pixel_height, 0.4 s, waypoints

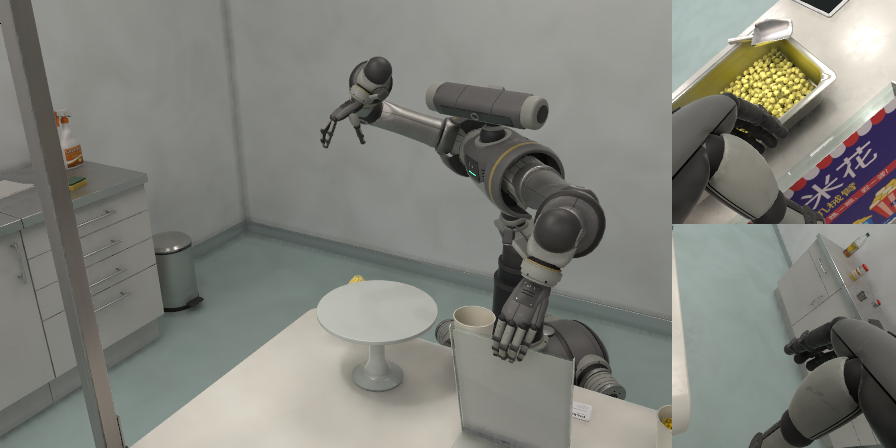R 5 457 1650, 0 100 0, -98 0 -21, 81, tips 13 -10 103, 18 89 104, 3 90 105, -11 90 102, -24 88 86. L 276 614 947, 2 96 29, 62 -24 75, 67, tips 12 1 105, 18 -79 105, 3 -79 106, -11 -80 103, -23 -80 90. Camera 930, -1 38 92, 100 4 0

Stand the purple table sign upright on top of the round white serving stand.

R343141473 L509354273500500500469t500483500i500517500m500517500r500517500l500516502
